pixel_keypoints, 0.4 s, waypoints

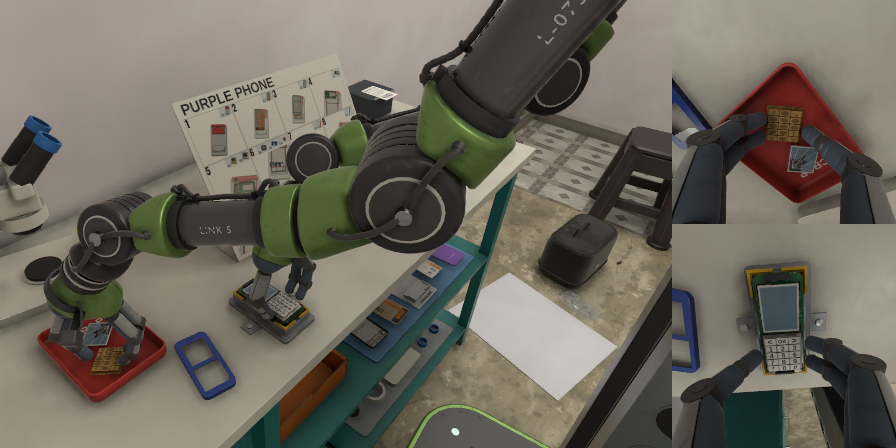R -86 121 778, -4 79 61, 61 -47 64, 46, tips 0 -32 146, 12 31 147, -12 31 146. L -332 183 703, -5 80 60, -99 2 -10, 38, tips 0 28 146, 12 -27 147, -12 -28 147. Base. Camera 612, 5 -80 -60

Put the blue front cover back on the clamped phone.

R466479487451589485480554490t500500500m500500500 L257566462248667460308656474t500511500i500489500m500489500 B500500500
